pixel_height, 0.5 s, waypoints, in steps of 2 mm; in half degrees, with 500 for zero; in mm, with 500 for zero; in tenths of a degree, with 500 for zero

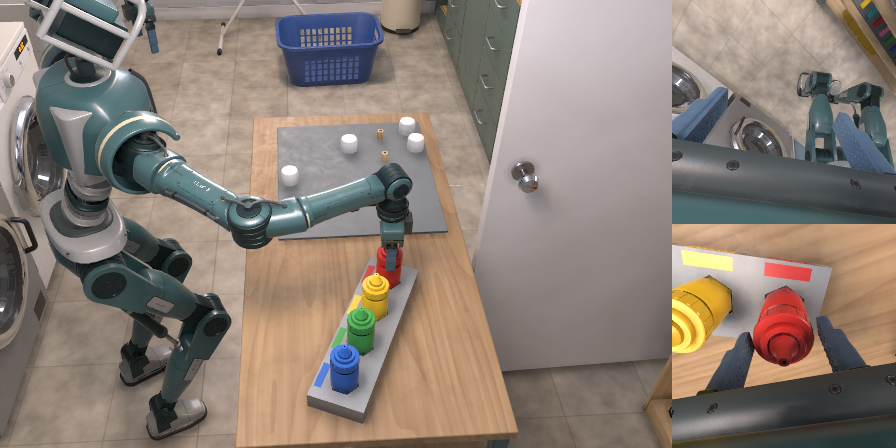R 119 1090 1082, 1 100 0, 0 0 100, 66. L -548 940 1797, 1 100 0, 55 0 -83, 110. Base. Camera 2017, 0 68 73, 100 0 0

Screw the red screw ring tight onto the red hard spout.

R388252463500495500480 L145039538
